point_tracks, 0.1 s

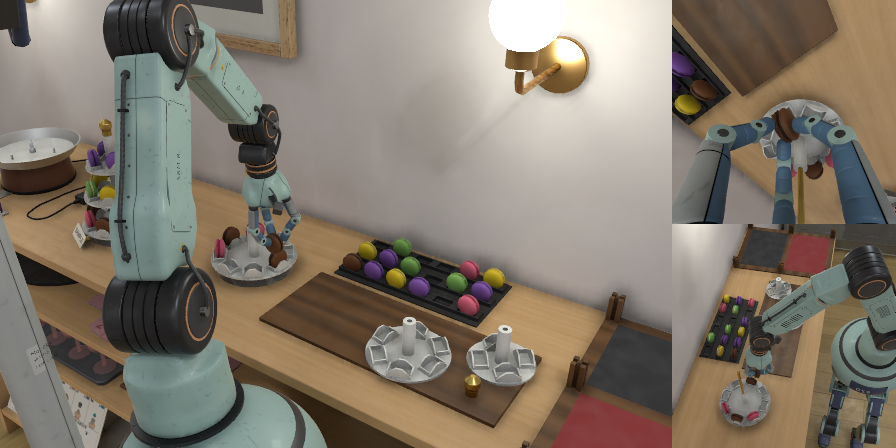R -127 22 1392, 10 82 56, -98 -1 19, 22, tips 0 -20 146, 17 9 147, -16 9 147. Base. Camera 1656, -1 -88 -48
0: (263.7, 183.5, 1.324)
1: (282.8, 234.0, 1.388)
2: (262.8, 233.7, 1.395)
3: (0.000, -0.020, 0.146)
4: (0.017, 0.009, 0.147)
5: (-0.016, 0.009, 0.147)
base: (0.000, 0.000, 0.000)

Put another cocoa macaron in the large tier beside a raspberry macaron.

0: (238.3, 185.3, 1.333)
1: (254.3, 235.7, 1.397)
2: (241.5, 235.3, 1.402)
3: (0.000, -0.019, 0.146)
4: (0.012, 0.007, 0.145)
5: (-0.011, 0.007, 0.145)
